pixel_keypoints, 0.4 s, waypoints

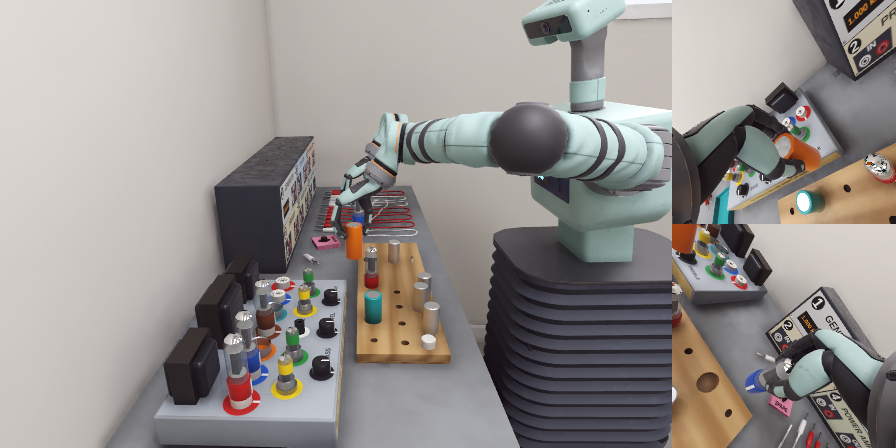R 58 -62 1099, 3 94 35, -98 10 -19, 23, tips 13 20 104, 18 56 106, 3 56 105. L 33 15 858, 3 94 35, 99 -7 11, 29, tips 13 -15 104, 18 -57 106, 3 -56 105. Base. Camera 494, -3 -94 -35

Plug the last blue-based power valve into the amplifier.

R517389489522457489512459488t500508499i500494498m500498499 L514423500523508499507510501t501491499i500506499m500503499 B500500500
